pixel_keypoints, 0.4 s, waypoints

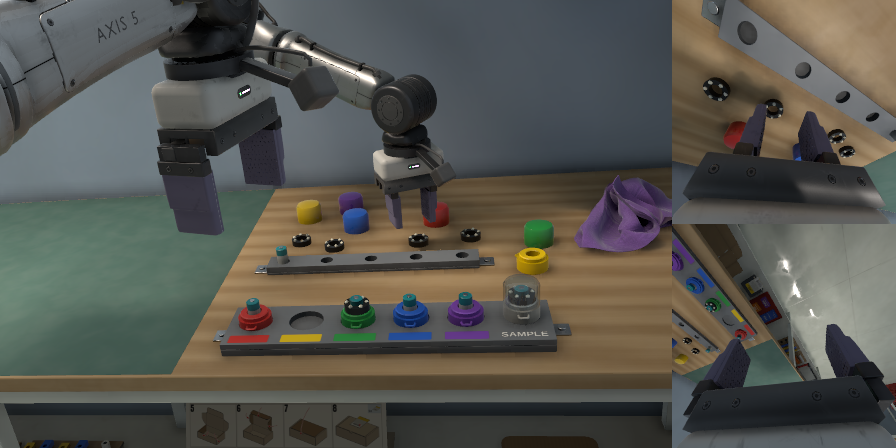R -86 -26 595, 11 91 41, -40 41 -82, 94. L 117 -15 1084, 11 91 40, -97 19 -17, 42. Base. Camera 500, -11 -91 -41

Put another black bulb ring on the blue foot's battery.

R371238500 L575394529561507528598495528
